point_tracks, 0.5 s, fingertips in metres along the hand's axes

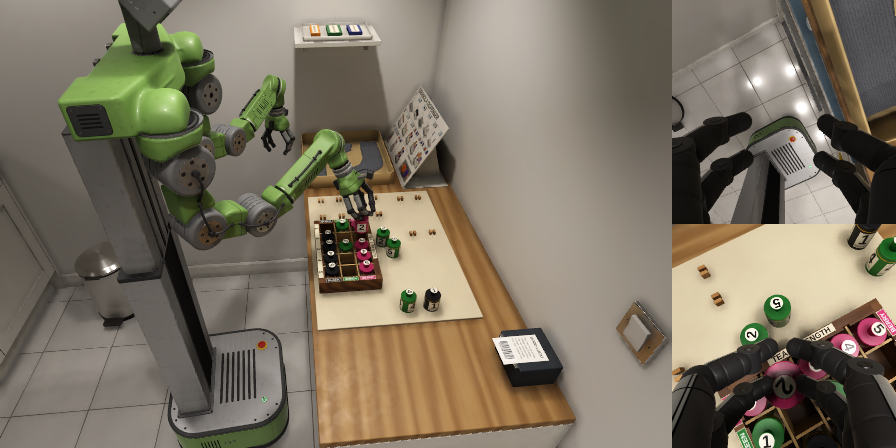R 97 -37 1348, 47 79 41, -38 59 -71, 6, tips 18 -12 145, 18 10 144, -18 16 145, -18 -16 145. L -230 -308 1724, 0 78 63, 93 23 -29, 54, tips 18 35 147, 18 -35 146, -18 -35 146, -18 35 147. Base. Camera 992, 0 -77 -63
0: (348.4, 180.0, 1.300)
1: (366.9, 208.9, 1.358)
2: (364.2, 213.6, 1.339)
3 thumb: (0.018, -0.012, 0.145)
4 index: (0.018, 0.010, 0.144)
5 middle: (-0.018, 0.016, 0.145)
6 ring: (-0.018, -0.016, 0.145)
10: (275.7, 119.7, 1.648)
11: (286.4, 148.9, 1.713)
12: (270.2, 145.6, 1.734)
13 thumb: (0.018, 0.035, 0.147)
14 index: (0.018, -0.035, 0.146)
15 middle: (-0.018, -0.035, 0.146)
16 ring: (-0.018, 0.035, 0.147)
base: (0.000, 0.000, 0.000)

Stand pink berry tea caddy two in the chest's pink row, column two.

0: (346.6, 182.4, 1.314)
1: (364.7, 211.6, 1.370)
2: (361.7, 216.1, 1.352)
5 middle: (-0.018, 0.010, 0.144)
6 ring: (-0.018, -0.010, 0.144)
10: (275.8, 119.8, 1.648)
11: (286.5, 148.9, 1.713)
12: (270.3, 145.6, 1.734)
13 thumb: (0.018, 0.034, 0.147)
16 ring: (-0.018, 0.035, 0.146)
base: (0.000, 0.000, 0.001)
